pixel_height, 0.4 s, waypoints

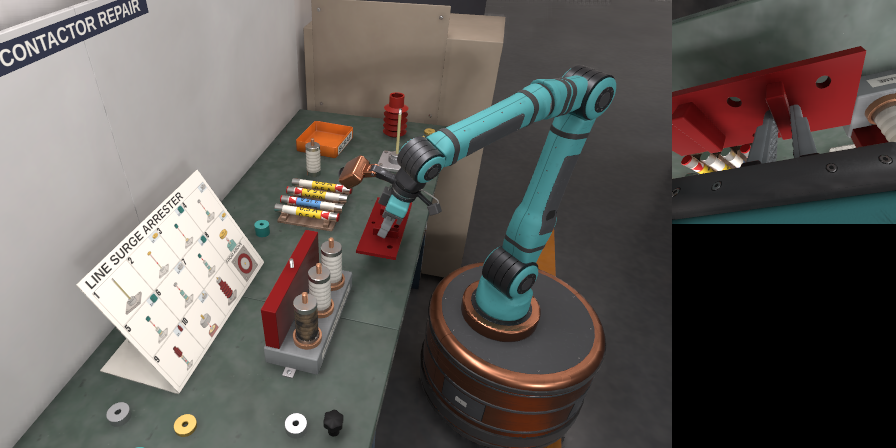R 115 768 1002, -32 94 8, -28 -2 -96, 16. Camera 878, -1 60 80, 100 1 0

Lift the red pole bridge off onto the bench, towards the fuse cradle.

R383242037501500500485
